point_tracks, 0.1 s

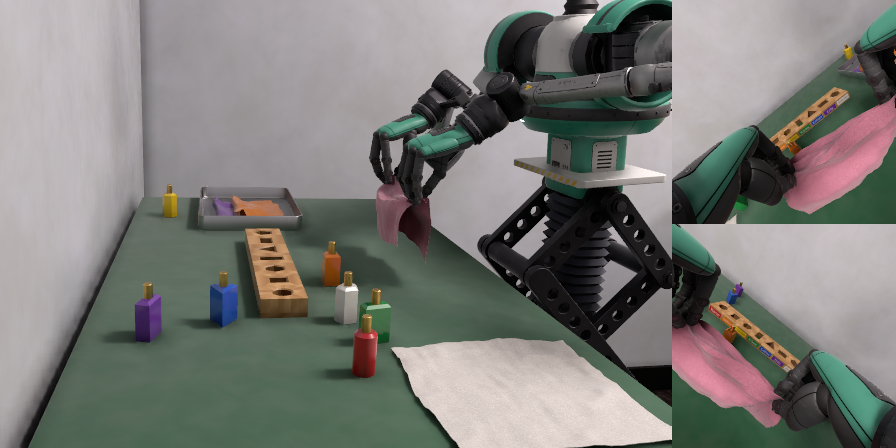R 103 -91 1275, -18 97 14, -94 -13 -33, 0, tips 15 33 124, 21 47 125, 3 47 125, -13 47 122, -28 49 109. L 132 -47 1098, -23 94 27, 97 20 14, 0, tips 16 -33 124, 21 -46 124, 4 -44 121, -13 -47 122, -28 -49 109. Base. Camera 370, 5 -97 -24
0: (399.0, 116.0, 1.259)
1: (391.7, 177.5, 1.279)
2: (382.4, 176.0, 1.272)
3: (0.015, 0.033, 0.124)
4: (0.021, 0.047, 0.125)
5: (0.003, 0.047, 0.125)
6: (-0.013, 0.047, 0.122)
7: (-0.028, 0.049, 0.109)
10: (431.5, 126.2, 1.066)
11: (418.2, 196.5, 1.099)
12: (407.0, 194.1, 1.097)
13: (0.016, -0.033, 0.124)
14: (0.021, -0.046, 0.124)
15: (0.004, -0.044, 0.121)
16: (-0.013, -0.047, 0.122)
17: (-0.028, -0.049, 0.109)
base: (0.000, 0.000, 0.000)

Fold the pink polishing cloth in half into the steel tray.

0: (399.4, 115.8, 1.259)
1: (392.0, 177.3, 1.279)
2: (382.8, 175.7, 1.272)
3: (0.020, 0.070, 0.106)
4: (0.018, 0.026, 0.114)
5: (0.005, 0.037, 0.119)
10: (431.9, 125.8, 1.066)
11: (418.6, 196.2, 1.099)
12: (407.3, 193.8, 1.097)
13: (0.020, -0.072, 0.104)
14: (0.018, -0.026, 0.114)
15: (0.005, -0.041, 0.120)
17: (-0.028, -0.050, 0.109)
base: (0.000, -0.054, 0.002)
